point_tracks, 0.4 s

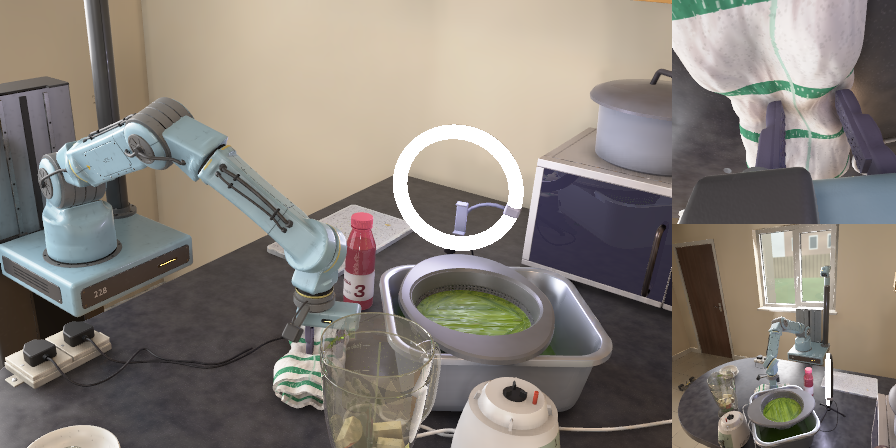R -39 214 1187, -3 91 41, 99 8 -11, 39. Camera 716, 3 -91 -41
0: (313.7, 285.9, 1.137)
1: (295.7, 344.5, 1.190)
2: (329.4, 348.0, 1.183)

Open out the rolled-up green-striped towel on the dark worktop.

0: (324.4, 286.9, 1.135)
1: (313.4, 346.3, 1.187)
2: (331.7, 348.3, 1.183)
